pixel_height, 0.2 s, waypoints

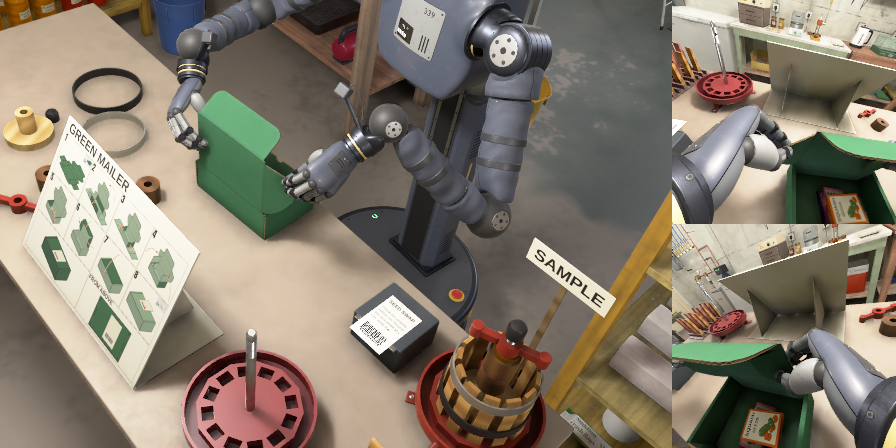R -175 990 1148, 58 58 -57, -70 0 -72, 1, tips 16 40 123, 21 56 124, 5 56 123, -12 57 121, -27 57 109. L 2 952 1004, -66 70 27, 38 0 92, 0, tips 14 -40 123, 17 -52 125, 3 -53 124, -13 -49 122, -27 -50 109. Base. Camera 1140, 7 73 68, 100 -10 0

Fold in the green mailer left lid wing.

R204141144502499501499t496520491i499489495m500489493r500496498l500501500 L288176186501479499500t505473487i502518492m501506497r501505497l500499500 B500500500
